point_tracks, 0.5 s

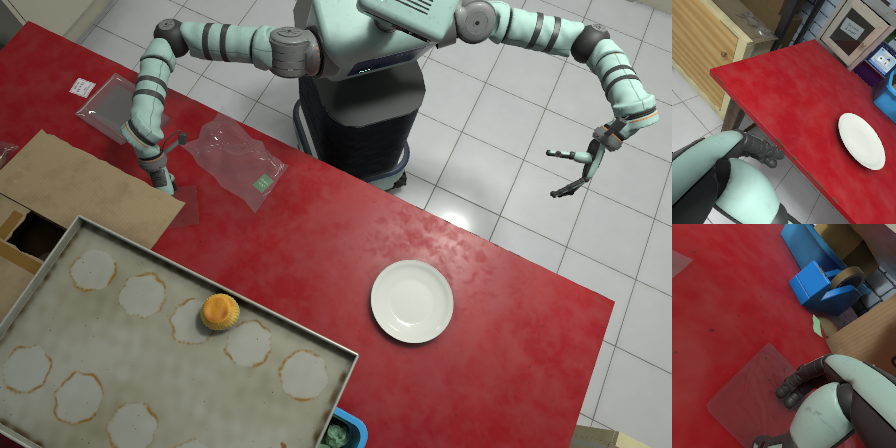R -413 -69 1205, -3 27 96, 16 95 -26, 40, tips 13 13 104, 18 66 105, 3 65 105. L 499 -115 1078, -94 16 31, -26 -92 -29, 81, tips 13 10 103, 18 -89 104, 3 -90 105. Camera 1141, 2 -32 -95
0: (158.2, 179.3, 1.089)
1: (173.0, 185.4, 1.212)
2: (174.7, 207.1, 1.197)
3: (0.013, 0.013, 0.104)
4: (0.018, 0.066, 0.105)
5: (0.003, 0.065, 0.105)
10: (610.9, 162.2, 1.040)
11: (549.6, 151.6, 1.063)
12: (555.0, 193.4, 1.093)
13: (0.013, 0.010, 0.103)
14: (0.018, -0.089, 0.104)
15: (0.003, -0.090, 0.105)

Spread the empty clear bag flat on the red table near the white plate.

0: (165.7, 183.2, 1.089)
1: (179.8, 188.8, 1.212)
2: (181.6, 210.7, 1.196)
5: (0.003, 0.066, 0.105)
10: (611.0, 162.0, 1.040)
11: (549.7, 151.4, 1.063)
12: (555.1, 193.2, 1.092)
